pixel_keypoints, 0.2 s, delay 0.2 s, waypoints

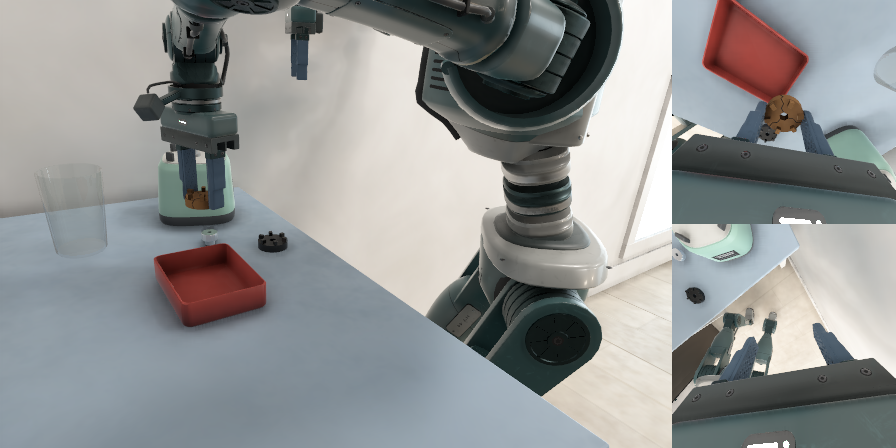R -77 -313 962, -5 93 36, -21 -37 91, 77. L -190 -41 666, -4 93 37, -79 -26 56, 48. Base. Camera 330, 4 -93 -37

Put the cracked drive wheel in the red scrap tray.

R463179500 L365382425358507426386524430 B500500500
